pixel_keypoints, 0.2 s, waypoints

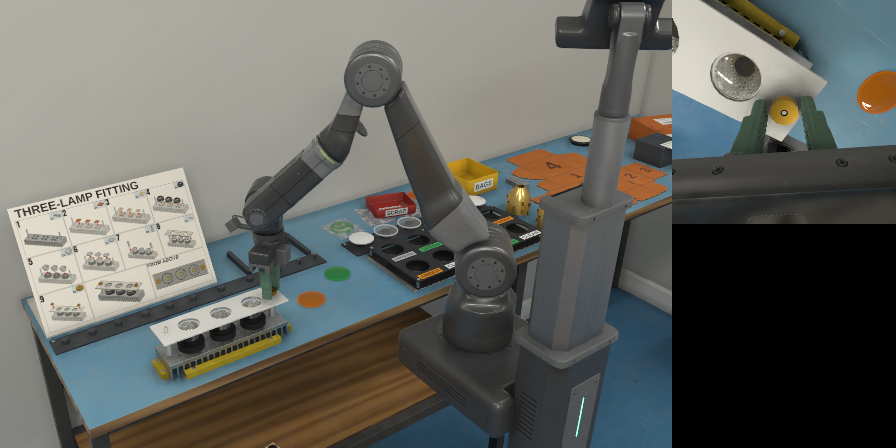R -144 144 1610, 0 89 46, 33 -44 84, 31. Base. Camera 975, -1 -89 -46

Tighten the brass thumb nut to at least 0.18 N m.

R432525500431602503438588497 B500500500
